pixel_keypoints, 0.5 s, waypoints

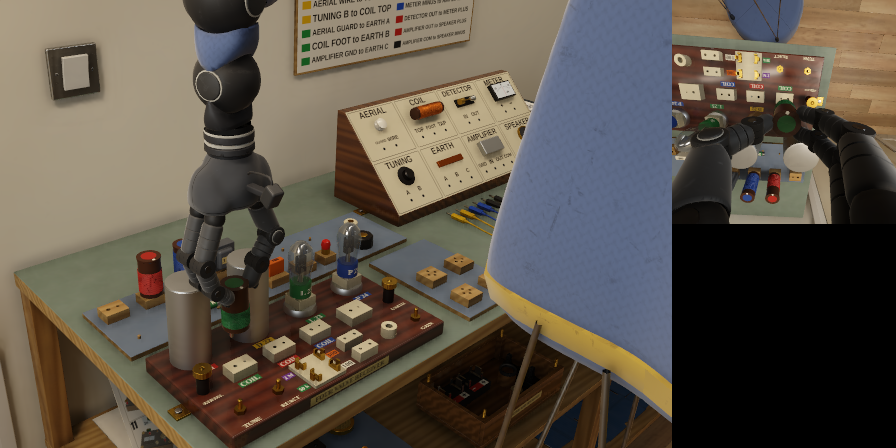R -130 73 971, -2 90 43, -73 28 -63, 26, tips 0 -24 175, 15 25 178, -15 23 177. Base. Camera 670, 4 -89 -44

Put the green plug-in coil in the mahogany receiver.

R401491512412609506394621516t500525490i500478492m500479492 B500500500
